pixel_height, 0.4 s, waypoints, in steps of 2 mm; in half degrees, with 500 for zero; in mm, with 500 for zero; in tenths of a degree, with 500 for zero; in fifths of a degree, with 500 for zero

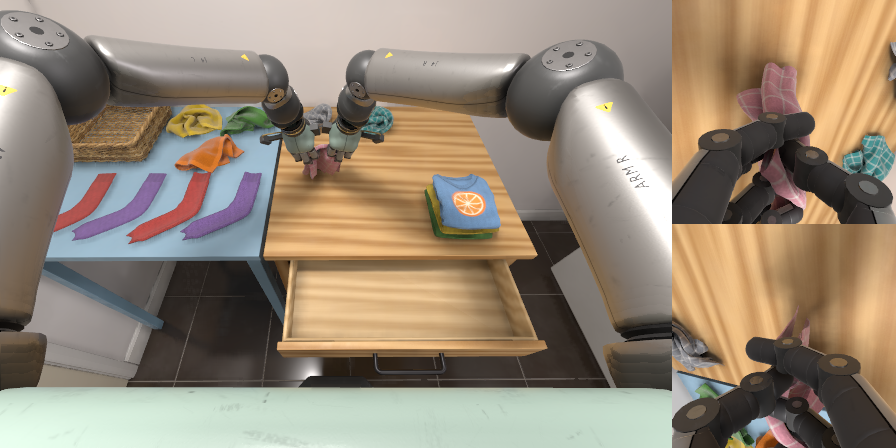R 5 516 619, -16 89 43, -8 42 -91, 0, tips 0 -3 140, 23 -15 139, 0 12 149, -23 -11 141. L -76 521 616, 15 89 42, -7 -41 91, 0, tips 0 4 143, 23 10 140, 0 -13 148, -23 6 144. Base. Head 0 54. Camera 1444, 0 82 58, 100 0 0

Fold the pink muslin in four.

R337160457500500499500t500516490i500500500m500476489r500497498 L308161455500500500500t500477484i500500500m500522491r500510494 B500500500 E500500
